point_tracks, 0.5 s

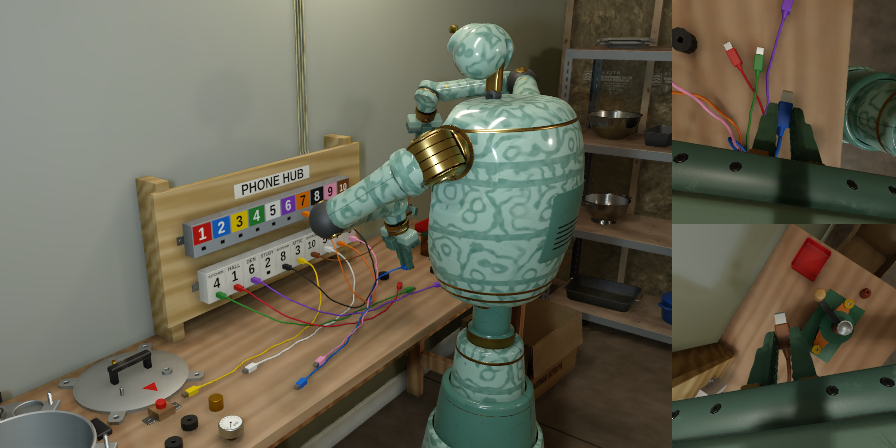R 292 -266 2142, -3 73 68, 100 -4 8, 14. L 207 116 1820, 26 83 49, 61 26 -75, 15. Base. Camera 818, -2 -95 -32
0: (424.1, 116.4, 2.060)
1: (414.9, 146.1, 2.140)
2: (424.7, 145.7, 2.143)
10: (397.2, 228.6, 1.761)
11: (409.8, 264.3, 1.807)
12: (401.6, 260.7, 1.833)
base: (0.000, 0.000, 0.000)

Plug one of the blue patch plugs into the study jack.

0: (424.1, 116.3, 2.060)
1: (417.0, 145.9, 2.141)
2: (422.7, 145.7, 2.142)
10: (368.0, 228.3, 1.654)
11: (374.2, 260.8, 1.730)
12: (367.2, 260.1, 1.735)
